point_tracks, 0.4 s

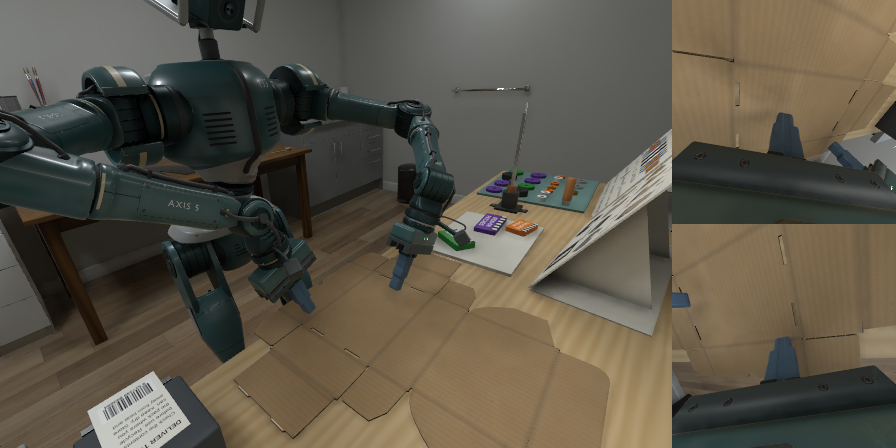R -55 154 606, 40 79 47, -61 61 -51, 0. L 123 120 652, -32 94 15, -63 -9 -77, 0. Base. Camera 1224, -5 -91 -41
0: (275.4, 257.3, 0.550)
1: (309.6, 300.4, 0.611)
2: (302.6, 308.2, 0.601)
10: (416.5, 227.1, 0.634)
11: (393.0, 282.4, 0.645)
12: (397.8, 281.9, 0.660)
base: (0.000, 0.000, 0.000)

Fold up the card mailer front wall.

0: (266.1, 236.2, 0.647)
1: (302.7, 275.9, 0.692)
2: (296.5, 282.5, 0.682)
10: (412.2, 237.9, 0.602)
11: (383.2, 294.3, 0.610)
12: (388.3, 294.1, 0.625)
